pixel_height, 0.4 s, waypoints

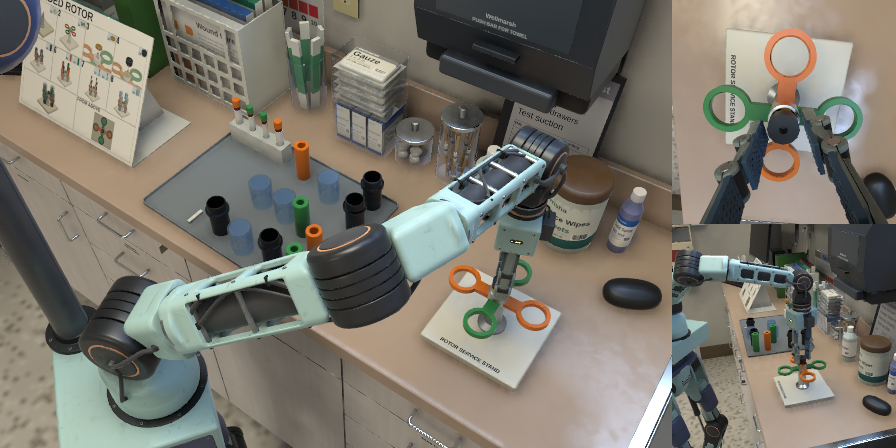R 254 925 685, 0 100 0, 26 0 96, 39. Base. Camera 1077, -2 75 66, 100 3 0

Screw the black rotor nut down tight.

R502278153500501500484 B500500500
